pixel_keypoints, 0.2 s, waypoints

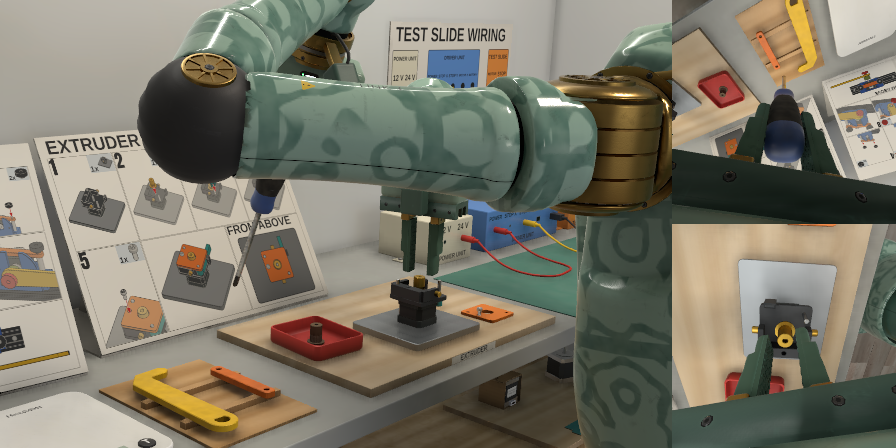R 117 55 1332, -3 97 23, 88 13 -45, 24. L -62 -68 1012, -32 83 45, -94 -22 -24, 29. Base. Camera 450, 4 -97 -22

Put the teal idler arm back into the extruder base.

R588420507564543509602551509 L475247500431399503449406496 B500500500
